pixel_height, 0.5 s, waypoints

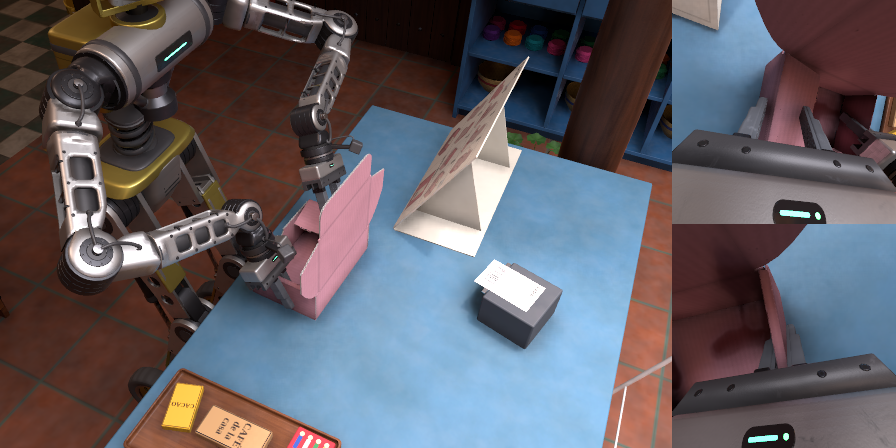R -78 998 797, 41 88 -24, -48 -1 -88, 9. L 11 943 985, 28 83 -49, -45 -34 -83, 47. Base. Camera 1023, 1 70 71, 100 -1 0

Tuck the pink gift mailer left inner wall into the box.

R289303012497501502496 L338226048533500483478 B500500500
